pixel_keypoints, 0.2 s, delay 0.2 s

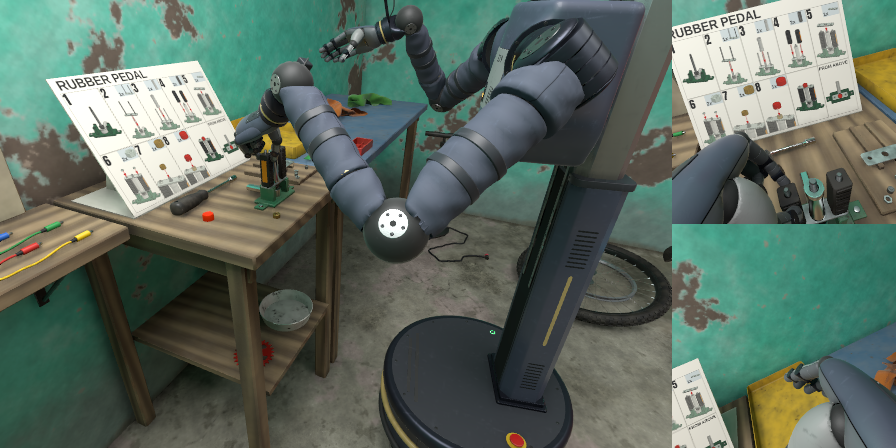R -9 -475 1086, -76 65 -5, -47 -49 73, 96, tips 15 -12 123, 21 106 124, 4 106 125, -13 107 122, -28 104 102. L -154 -149 845, 8 61 79, 96 18 -23, 10, tips 15 -29 124, 15 -64 125, 6 -45 63, -10 -43 56, -22 -42 51. Base. Camera 1190, 3 -88 -48

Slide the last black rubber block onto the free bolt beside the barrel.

R528207500 L415329501437399499421395502t500508500i500491500m500501505r500501503l500502503 B500500500
